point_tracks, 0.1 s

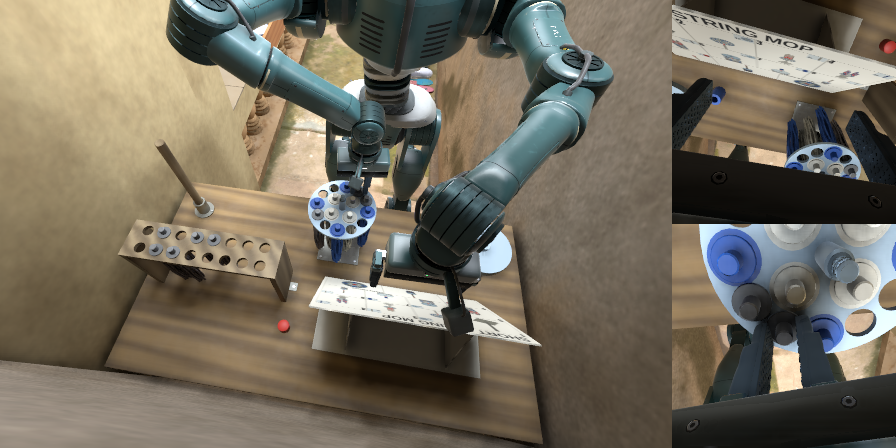R 56 -88 756, -2 48 88, -100 -2 -1, 20. L 121 94 485, -1 49 87, -99 -13 6, 110. Base. Camera 841, 2 -49 -87
0: (362.8, 154.2, 0.651)
1: (366.2, 187.4, 0.756)
2: (349.8, 187.0, 0.756)
10: (434.0, 252.2, 0.380)
11: (370.5, 277.6, 0.489)
12: (453.9, 288.9, 0.481)
base: (0.000, 0.000, 0.000)

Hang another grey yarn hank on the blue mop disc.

0: (363.3, 151.0, 0.642)
1: (368.1, 185.0, 0.747)
2: (348.6, 184.6, 0.747)
